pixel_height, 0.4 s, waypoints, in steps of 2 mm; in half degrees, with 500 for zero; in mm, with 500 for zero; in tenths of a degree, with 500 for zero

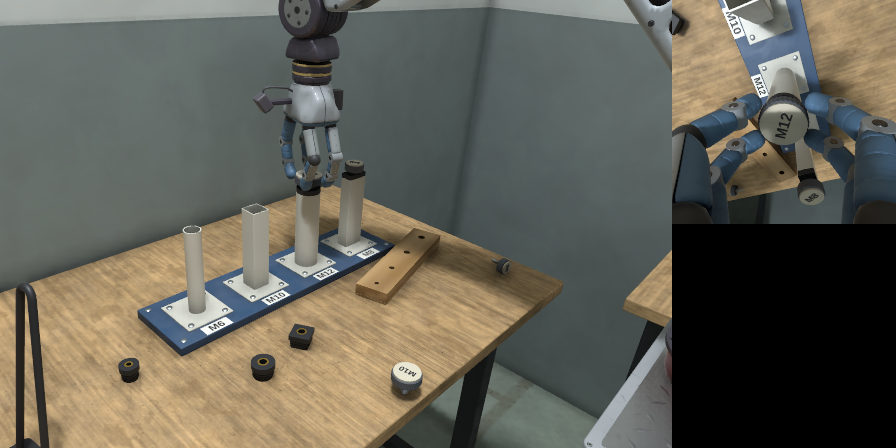R -26 322 839, 1 100 -1, -49 1 87, 36, tips 19 -26 146, 18 26 146, -18 26 146, -18 -26 147. Base. Camera 1261, 2 44 90, 100 -6 0

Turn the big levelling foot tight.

R308173470499385501501t499499500i500500500m500500500r500501500
